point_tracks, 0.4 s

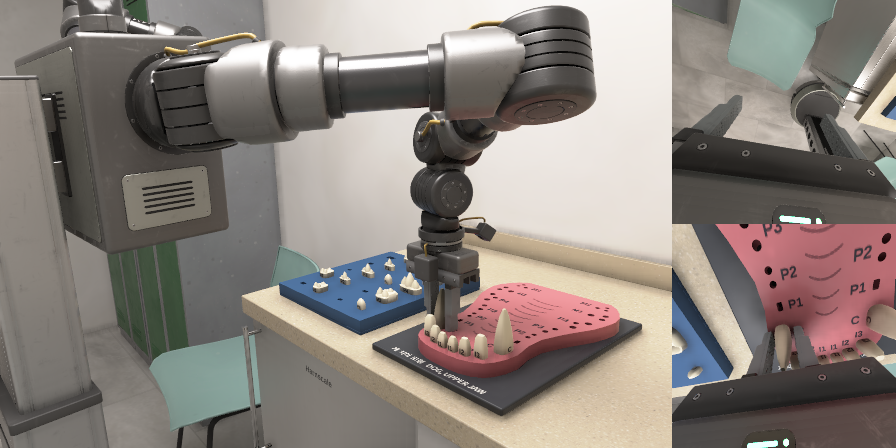R 170 153 849, 5 97 23, 60 15 -79, 28. L -353 -180 1413, 5 97 23, 65 14 -75, 110. Base. Camera 400, -5 -97 -23
0: (440.4, 246.4, 0.821)
1: (429.9, 314.1, 0.868)
2: (452.7, 323.0, 0.830)
10: (197.5, 109.6, 1.385)
11: (214.1, 156.8, 1.364)
12: (191.6, 154.5, 1.461)
base: (0.000, 0.000, 0.000)

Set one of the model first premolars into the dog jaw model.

0: (440.6, 224.9, 0.813)
1: (429.8, 294.3, 0.860)
2: (453.1, 302.5, 0.822)
10: (197.6, 109.6, 1.385)
11: (214.2, 156.8, 1.364)
12: (191.7, 154.5, 1.461)
